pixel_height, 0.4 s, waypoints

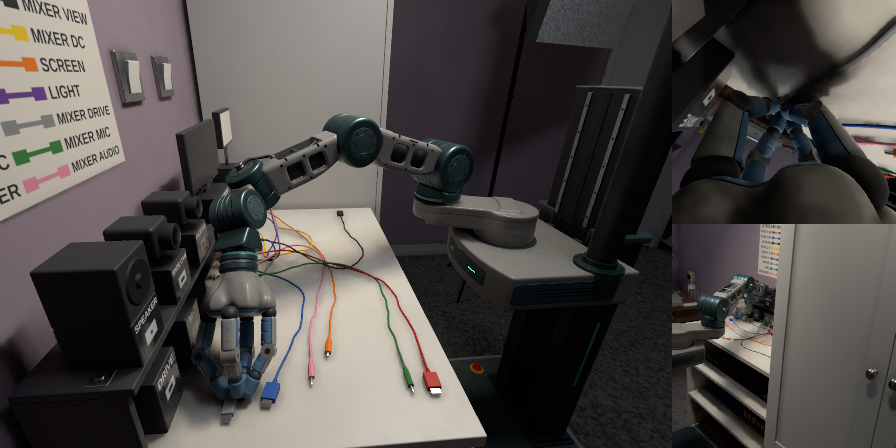R -134 406 354, 10 74 -66, 100 -9 5, 12, tips 0 -21 157, 7 0 158, 0 10 160, -5 0 157. Base. Camera 430, 0 40 92, 100 -1 0

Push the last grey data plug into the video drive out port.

R238379032500500500488t500533477i454500454m500449450r544500456 B500500500
